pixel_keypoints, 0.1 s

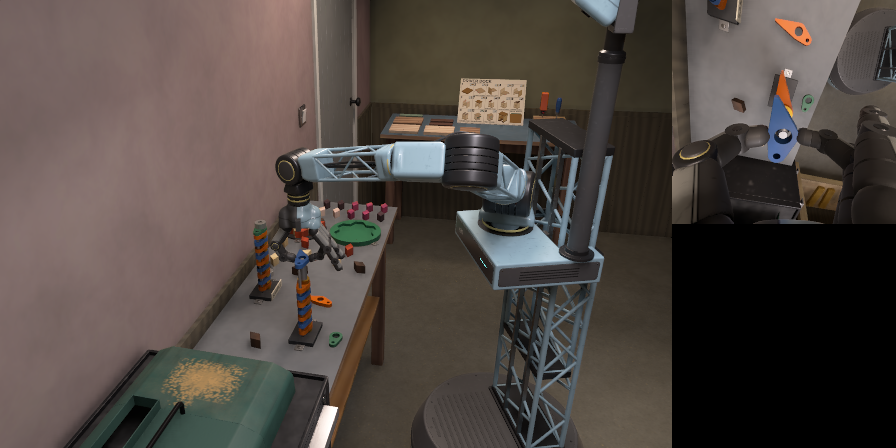R -92 101 1581, 4 90 43, 100 -2 -3, 32, tips 0 -30 158, 30 106 172, 0 25 160, -30 100 175. Base. Camera 1017, -2 -90 -43

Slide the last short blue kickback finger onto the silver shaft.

R463501504460560504473559504t500517493i500501499m500472485r500500500 B500500500
